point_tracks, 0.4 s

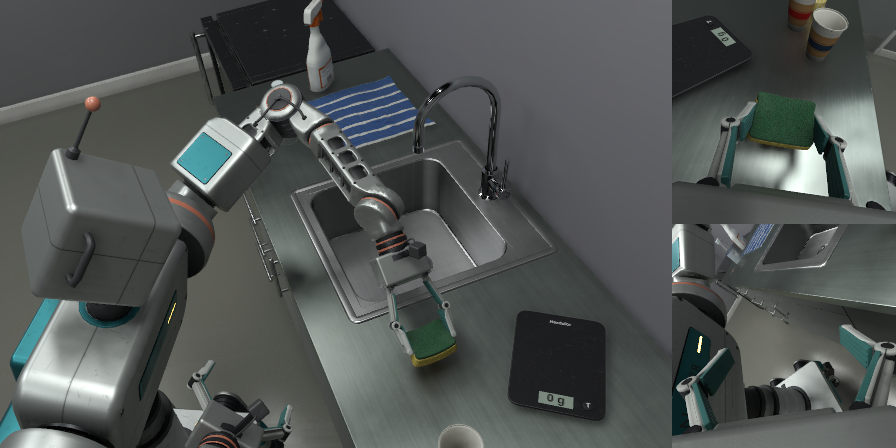R -153 288 1108, 11 -27 96, 86 51 5, 144. L 178 219 1216, 36 93 -7, -92 34 -20, 78. Camera 1994, -11 -71 -69
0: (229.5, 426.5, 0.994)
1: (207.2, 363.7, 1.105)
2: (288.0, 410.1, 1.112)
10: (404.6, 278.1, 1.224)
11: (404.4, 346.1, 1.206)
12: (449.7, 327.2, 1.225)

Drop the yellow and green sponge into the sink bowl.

0: (229.7, 426.5, 0.994)
1: (207.3, 363.6, 1.105)
2: (288.1, 410.2, 1.112)
10: (404.7, 277.5, 1.221)
11: (404.5, 345.6, 1.203)
12: (449.6, 326.9, 1.223)
